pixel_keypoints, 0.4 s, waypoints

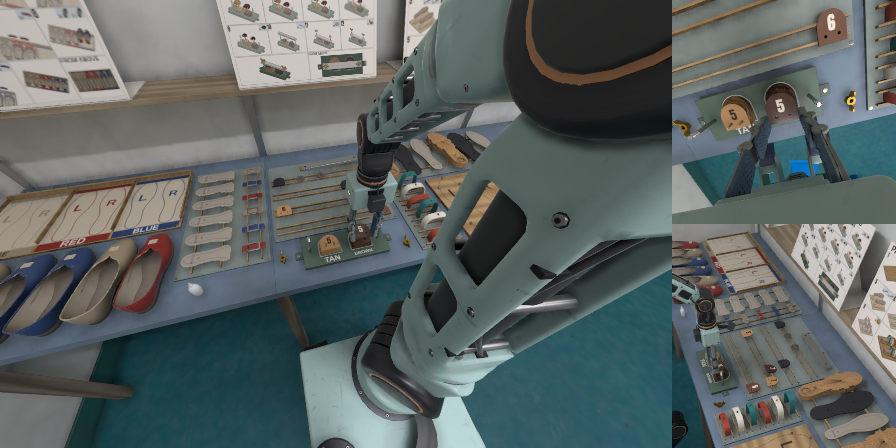R 75 20 606, 0 64 77, 97 -19 16, 49. Base. Camera 552, 0 -64 -77

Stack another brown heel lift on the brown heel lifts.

R530466514516516513536510511 B500500500
